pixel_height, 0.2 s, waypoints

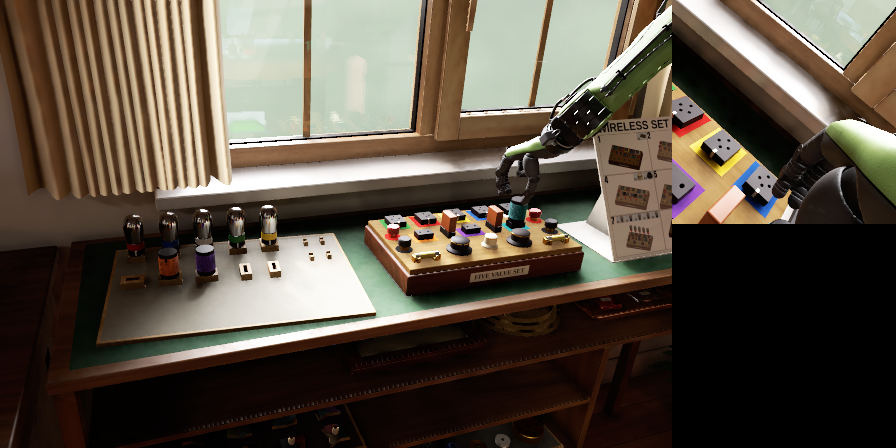R 387 438 1106, -3 100 2, -48 -3 87, 40, tips 15 19 124, 24 74 126, 6 74 125, -10 42 59. Base. Camera 569, 1 43 91, 100 -3 0

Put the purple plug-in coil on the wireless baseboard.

R501189138504505503501t500499500i500501500m500500500r500499505
